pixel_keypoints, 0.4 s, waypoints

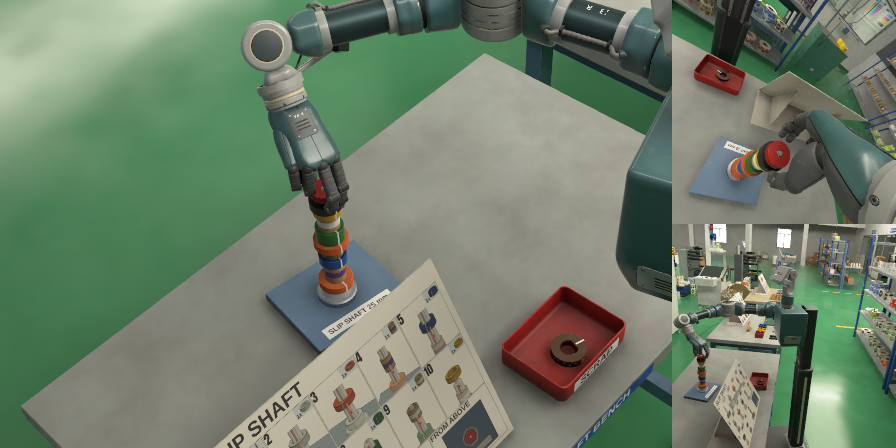R -19 -51 1608, 8 69 72, 46 62 -64, 54, tips 15 12 124, 24 82 126, 7 81 125, -10 40 66, -22 40 59. Base. Camera 1396, -8 -68 -73

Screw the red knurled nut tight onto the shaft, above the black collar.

R477353499469439490502452509t500513500i500487500m500488500r500500500l500500500 B500500500
